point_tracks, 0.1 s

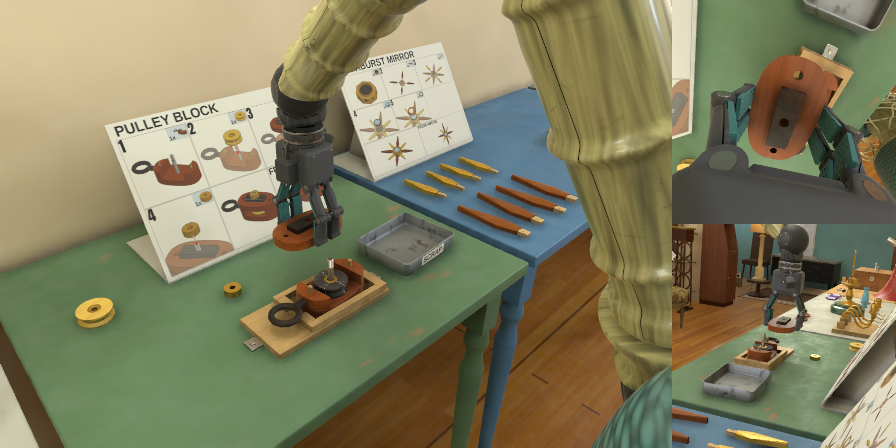R -47 1 878, 2 87 50, 72 33 -61, 77. Camera 569, -1 -87 -50
0: (303.7, 157.3, 0.818)
1: (287.9, 214.4, 0.907)
2: (327.7, 233.6, 0.848)

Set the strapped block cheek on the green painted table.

0: (289.2, 167.8, 0.858)
1: (277.9, 221.7, 0.946)
2: (310.0, 239.4, 0.891)
